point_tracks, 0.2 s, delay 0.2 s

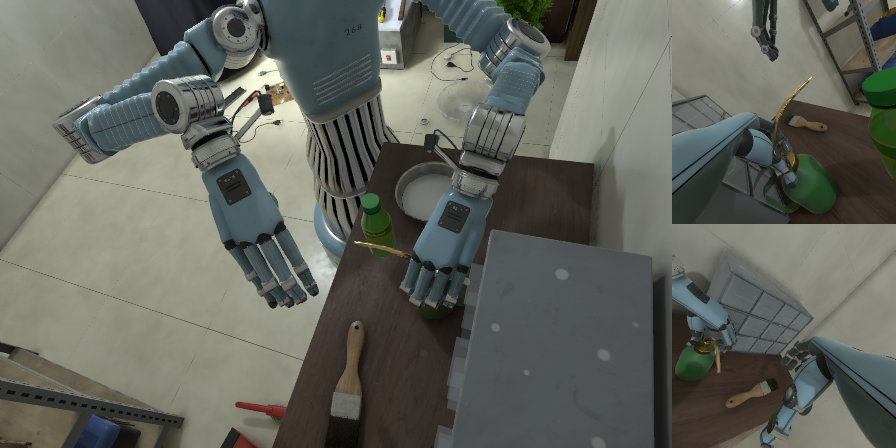R -68 45 589, 23 51 83, 42 72 -56, 108, tips 16 23 126, 25 155 127, 7 155 127, -11 156 122, -28 156 103. L 157 85 663, 23 51 83, 55 -77 32, 36, tips 16 -62 127, 25 -114 127, 7 -115 127, -11 -113 123, -28 -116 106. Camera 1540, -23 -51 -83
0: (256.1, 209.4, 0.490)
1: (273.6, 222.1, 0.625)
2: (304.6, 289.0, 0.554)
3: (0.016, 0.023, 0.126)
4: (0.025, 0.155, 0.127)
5: (0.007, 0.155, 0.127)
6: (-0.011, 0.156, 0.122)
7: (-0.028, 0.156, 0.103)
10: (427.6, 240.3, 0.563)
11: (438.4, 261.1, 0.672)
12: (422.1, 288.7, 0.654)
13: (0.016, -0.062, 0.127)
14: (0.025, -0.114, 0.127)
15: (0.007, -0.115, 0.127)
16: (-0.011, -0.113, 0.123)
17: (-0.028, -0.116, 0.106)

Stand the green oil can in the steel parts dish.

0: (256.1, 209.5, 0.490)
1: (273.6, 222.2, 0.625)
2: (304.6, 289.1, 0.554)
10: (427.6, 240.6, 0.563)
11: (435.8, 265.6, 0.669)
12: (424.7, 284.4, 0.657)
13: (0.017, -0.080, 0.125)
14: (0.024, -0.101, 0.125)
15: (0.007, -0.109, 0.126)
16: (-0.011, -0.110, 0.123)
17: (-0.028, -0.113, 0.106)
